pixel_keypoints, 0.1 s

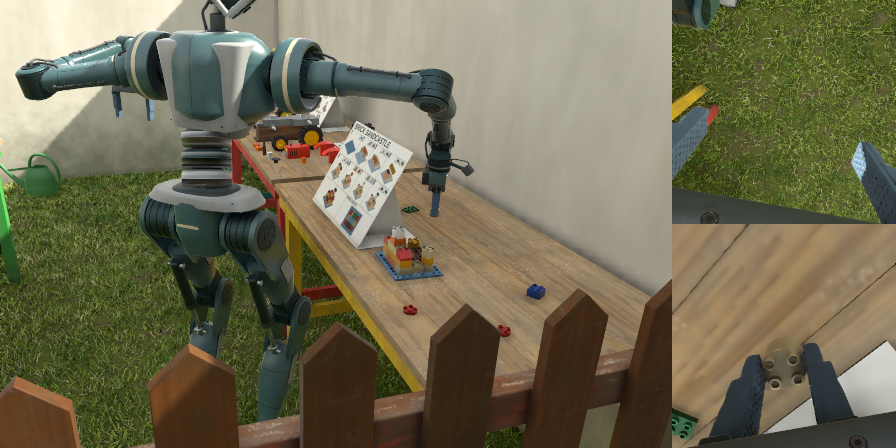R 292 -43 1688, -3 92 38, -21 37 -91, 30. L -638 -345 1815, -2 93 37, -93 -15 32, 110. Base. Camera 653, 2 -93 -37

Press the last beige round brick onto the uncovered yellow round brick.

R612424471609482464607486481
